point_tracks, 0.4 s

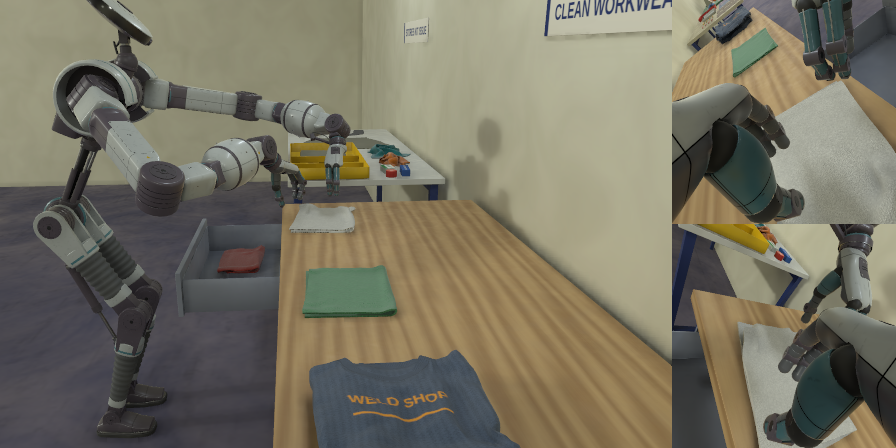R -167 -93 2073, 11 91 41, 61 -39 69, 56, tips 21 20 153, 30 96 154, 6 96 155. L -14 -131 2195, 0 97 25, -1 -25 97, 55, tips 21 -20 153, 30 -96 154, 6 -96 154. Base. Camera 1417, 0 -96 -29
0: (283.2, 165.1, 2.023)
1: (281.0, 200.8, 2.046)
2: (295.1, 193.2, 2.099)
3: (0.021, 0.020, 0.153)
4: (0.030, 0.096, 0.154)
5: (0.006, 0.096, 0.155)
10: (331.3, 156.6, 2.165)
11: (331.2, 186.3, 2.232)
12: (331.3, 190.3, 2.159)
13: (0.021, -0.020, 0.153)
14: (0.030, -0.096, 0.154)
15: (0.006, -0.096, 0.154)
base: (0.000, 0.000, 0.000)

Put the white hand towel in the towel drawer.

0: (290.4, 163.0, 2.054)
1: (288.0, 198.5, 2.067)
2: (297.7, 191.7, 2.131)
10: (338.2, 158.5, 2.148)
11: (338.2, 188.4, 2.215)
12: (337.9, 192.4, 2.142)
